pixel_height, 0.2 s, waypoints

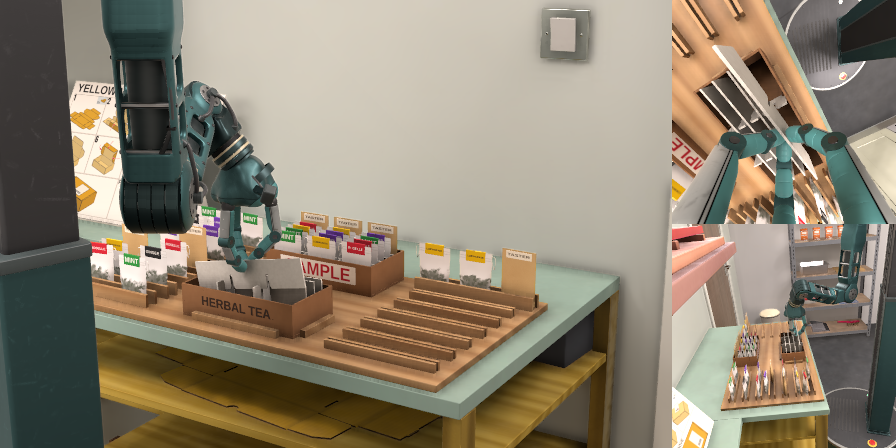R -142 505 1616, -1 100 -4, -100 -1 5, 0, tips 0 -7 149, 9 5 151, -6 4 149. Base. Camera 614, 0 27 96, 100 1 0

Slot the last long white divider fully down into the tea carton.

R246265103501500500499t500507496i484490489m511493492 B500500500
